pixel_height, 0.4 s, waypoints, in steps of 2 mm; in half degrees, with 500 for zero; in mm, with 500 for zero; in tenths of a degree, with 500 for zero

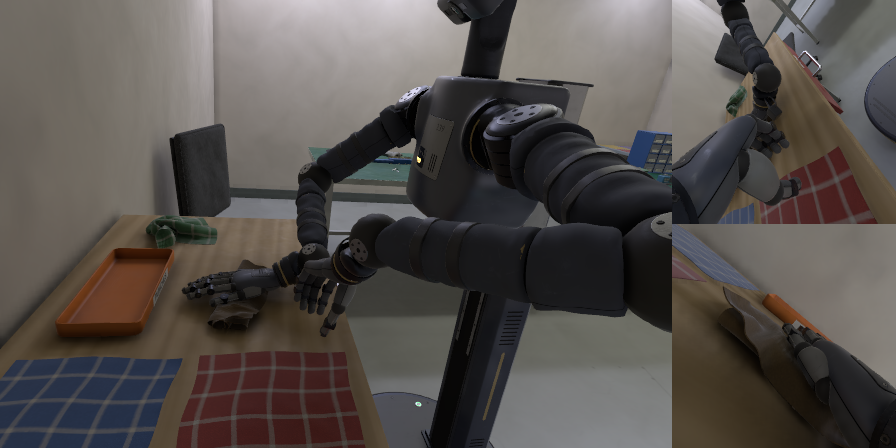R -184 521 740, -44 89 -12, -86 -46 -22, 29, tips 57 104 74, 27 143 97, 4 153 102, -18 145 97, -40 123 85. L 13 396 584, -26 97 -5, 24 1 -97, 44, tips 15 -17 124, 21 -76 125, 4 -76 125, -13 -76 122, -28 -79 109. Base. Camera 1279, 3 36 93, 100 -9 0

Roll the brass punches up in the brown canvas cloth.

R225317378501500500501t501499501i500499501m500500500r500500500 L320317441500500500499t500500500i500500500m500500500r500500500l500501500 B500500500
